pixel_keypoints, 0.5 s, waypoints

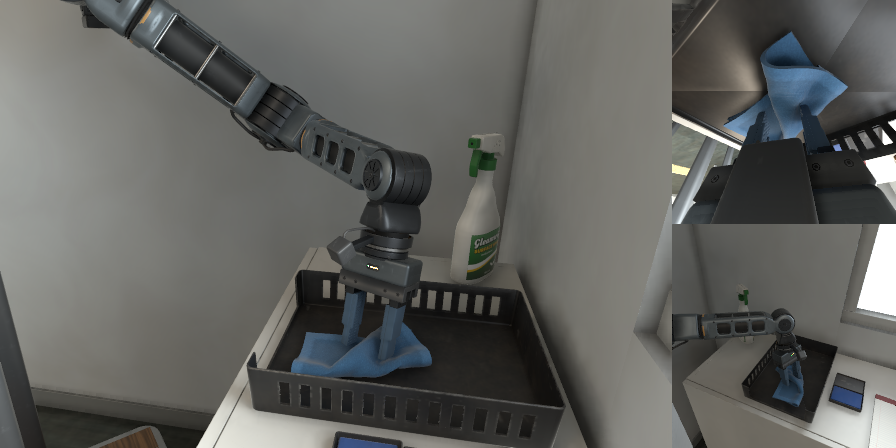R 44 159 643, -16 98 14, 84 21 -51, 46. Camera 410, 2 -93 -36

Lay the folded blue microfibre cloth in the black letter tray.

R545549500507663503554690497
